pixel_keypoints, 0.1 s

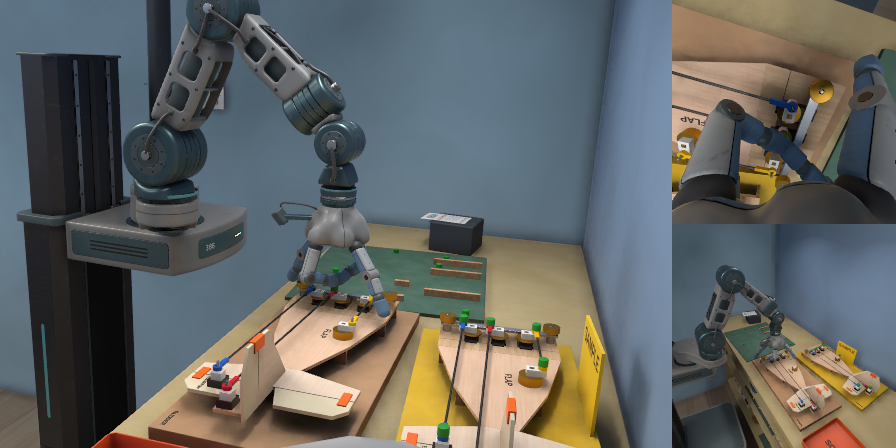R -2 122 1134, -3 97 23, 73 -13 67, 0, tips 0 -6 123, 112 0 147, 0 7 123, -113 0 146. Base. Camera 1254, 4 -97 -24

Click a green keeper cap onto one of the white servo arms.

R500516502492619503501616503t500502502i493500505m500496501r507500505 B500500500
